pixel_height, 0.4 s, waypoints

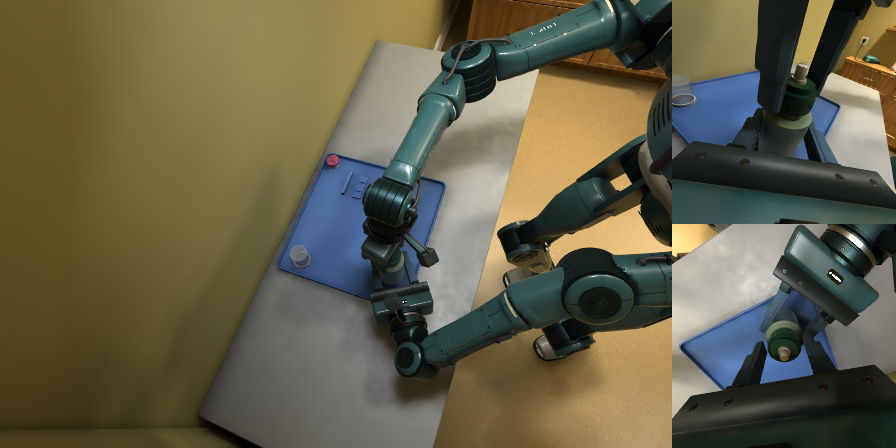R 3 771 297, 0 100 -1, -55 -1 -83, 52. L 2 822 301, -18 21 96, 98 0 18, 53. Base. Camera 886, -12 90 43, 99 13 0

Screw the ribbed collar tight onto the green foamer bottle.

R389253115500433500481 L389261063499500500492 B500500500
